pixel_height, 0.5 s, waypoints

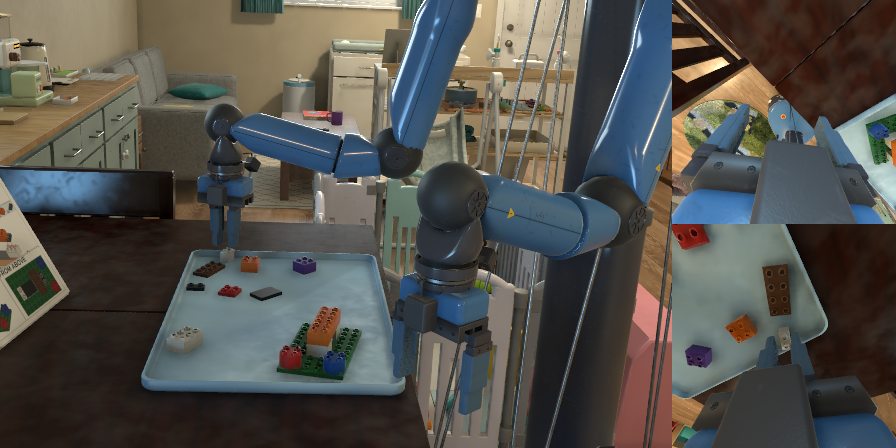R -192 496 1492, 1 100 0, -95 1 32, 21. L 134 447 849, 0 100 0, -64 0 77, 94. Base. Camera 547, 1 29 96, 100 -4 0

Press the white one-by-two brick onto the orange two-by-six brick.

R225241044500500500500 L435382100 B500500500
